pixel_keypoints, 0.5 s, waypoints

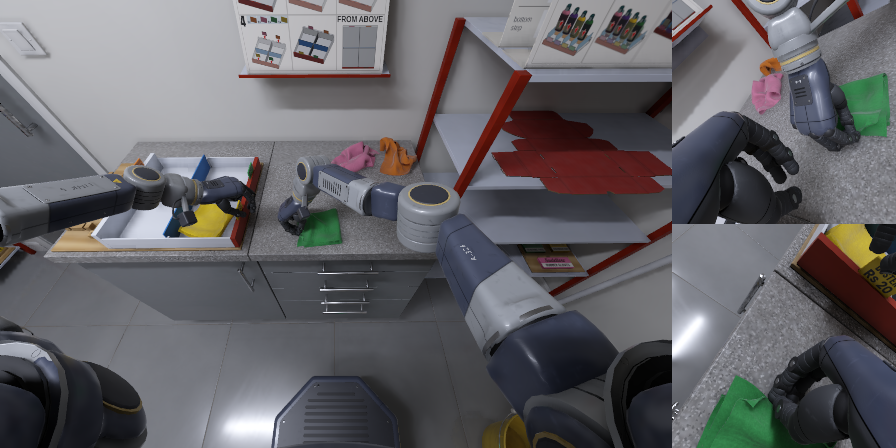R -111 20 768, 25 60 76, -97 12 22, 0, tips 16 49 120, 23 54 124, 6 52 122, -10 43 56, -22 42 51. L -246 -37 677, 19 47 86, -74 64 -19, 9, tips 15 -35 124, 24 -59 125, 6 -59 126, -10 -40 66, -22 -39 59. Base. Head 0 52. Camera 633, 0 -61 -79

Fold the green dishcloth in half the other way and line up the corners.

R450462479468502483459504484t499485503i501507501m500510502r500497507l500498505 L384439501405485499415472502t500500500i500500501m500500500r500500500l500500500 B500500500
